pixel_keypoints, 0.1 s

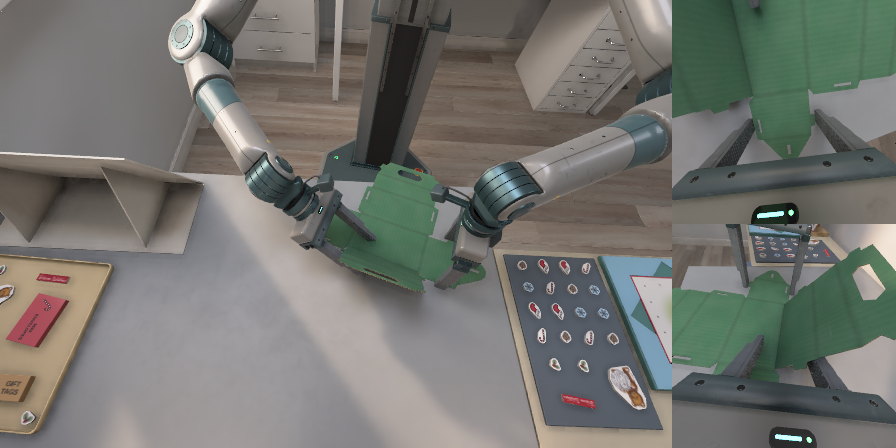R 60 63 684, 69 56 45, -34 81 -48, 74. L 245 79 694, -4 49 87, 34 -81 48, 112. Base. Camera 644, 4 -49 -87

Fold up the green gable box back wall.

R491491507531522493524552521 L630515502613517500603589504 B500500500
